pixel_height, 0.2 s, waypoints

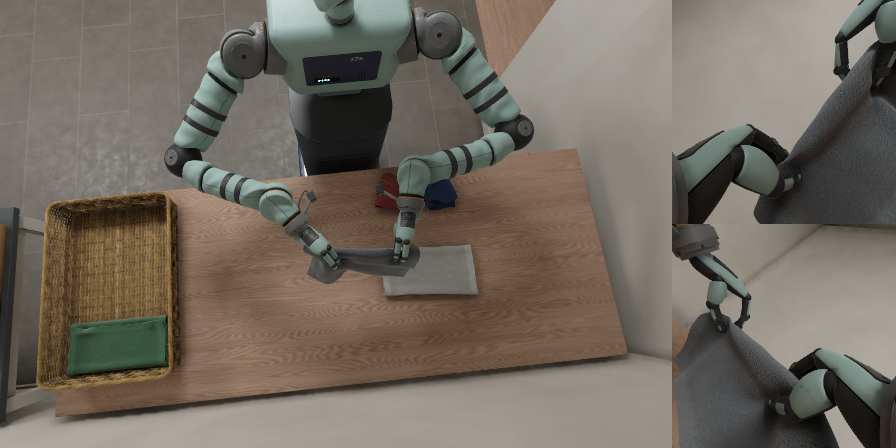R -18 899 86, 44 74 -50, 49 -67 -56, 5, tips 15 32 104, 17 49 105, 4 49 104. L 141 899 101, -8 74 -66, 9 67 74, 5, tips 17 -31 103, 17 -49 104, 3 -49 104. Base. Camera 1186, -1 98 20, 100 1 0

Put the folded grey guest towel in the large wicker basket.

R333260287500500500495t499512495i500490497m499498499 L397254287500500500495t498487495i500508497m500502499 B500443500
